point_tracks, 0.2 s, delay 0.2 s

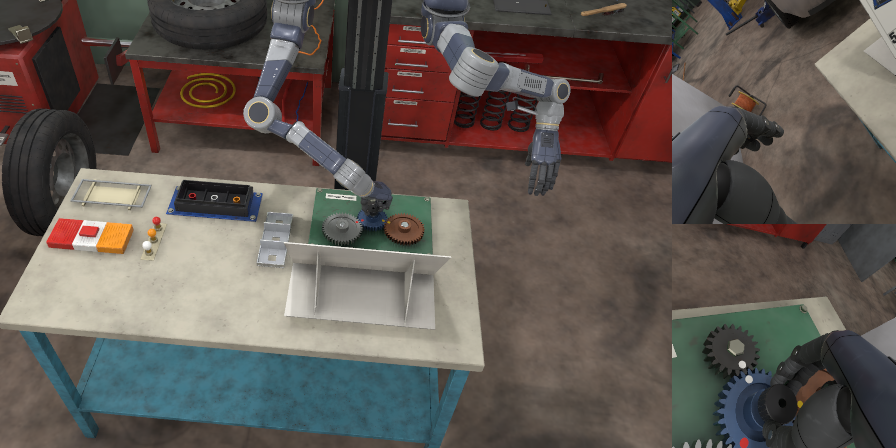R 116 -47 1878, -4 68 73, 84 -37 40, 28, tips 14 24 124, 24 68 126, 6 68 125, -10 40 61, -21 40 55. L 544 -133 1697, -4 68 73, 11 -72 68, 96, tips 15 12 123, 21 -106 124, 4 -106 125, -13 -107 122, -28 -104 102. Base. Camera 1416, 4 -68 -73
0: (375.9, 179.3, 1.790)
1: (366.1, 210.8, 1.868)
2: (378.8, 205.1, 1.887)
3: (0.014, 0.024, 0.124)
4: (0.024, 0.068, 0.126)
5: (0.006, 0.068, 0.125)
6: (-0.010, 0.040, 0.061)
7: (-0.021, 0.040, 0.055)
10: (542.0, 141.8, 1.609)
11: (527.4, 161.7, 1.737)
12: (532.1, 189.6, 1.658)
13: (0.015, 0.012, 0.123)
14: (0.021, -0.106, 0.124)
15: (0.004, -0.106, 0.125)
16: (-0.013, -0.107, 0.122)
17: (-0.028, -0.104, 0.102)
base: (0.000, 0.000, 0.000)

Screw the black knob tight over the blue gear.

0: (375.7, 179.8, 1.791)
1: (366.8, 207.2, 1.881)
2: (377.3, 209.2, 1.877)
3: (0.019, 0.045, 0.119)
4: (0.022, 0.054, 0.122)
5: (0.006, 0.057, 0.121)
6: (-0.010, 0.040, 0.058)
7: (-0.021, 0.041, 0.052)
10: (542.1, 141.8, 1.610)
11: (527.5, 161.7, 1.737)
12: (532.2, 189.5, 1.658)
